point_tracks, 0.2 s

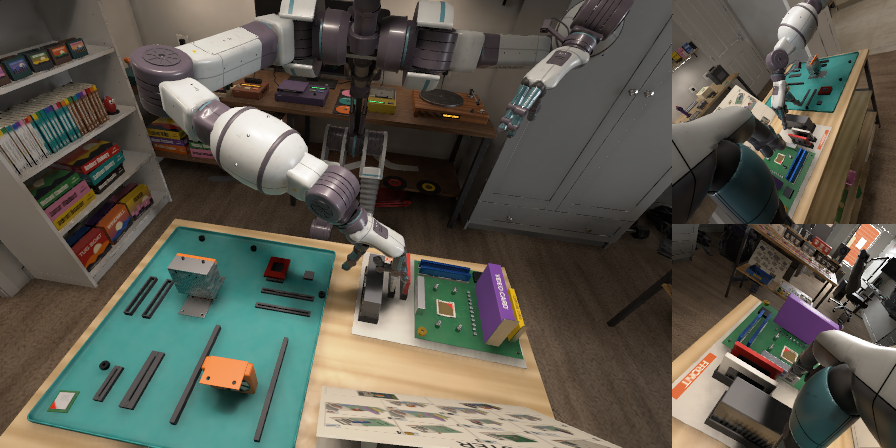R 98 111 753, -6 74 67, 98 17 -10, 84, tips 21 -14 152, 22 127 154, 8 54 94. L 464 -259 790, -7 74 67, 75 -41 53, 119, tips 21 12 152, 34 -127 155, 9 -129 155. Base. Camera 694, 7 -74 -67
0: (384.2, 233.7, 0.672)
1: (354.4, 265.5, 0.758)
2: (397.7, 273.5, 0.748)
3: (0.021, -0.014, 0.152)
4: (0.022, 0.127, 0.154)
5: (0.008, 0.054, 0.094)
10: (544.5, 68.6, 0.710)
11: (531.5, 113.5, 0.827)
12: (507.2, 126.5, 0.754)
13: (0.021, 0.012, 0.152)
14: (0.034, -0.127, 0.155)
15: (0.009, -0.129, 0.155)
base: (0.000, 0.000, 0.000)

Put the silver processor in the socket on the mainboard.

0: (382.3, 231.3, 0.664)
1: (354.4, 264.0, 0.750)
2: (394.1, 271.5, 0.741)
3: (0.021, -0.004, 0.154)
4: (0.022, 0.122, 0.155)
5: (0.008, 0.054, 0.093)
10: (544.6, 68.6, 0.710)
11: (531.6, 113.5, 0.827)
12: (507.1, 126.4, 0.754)
13: (0.022, 0.012, 0.153)
14: (0.034, -0.128, 0.155)
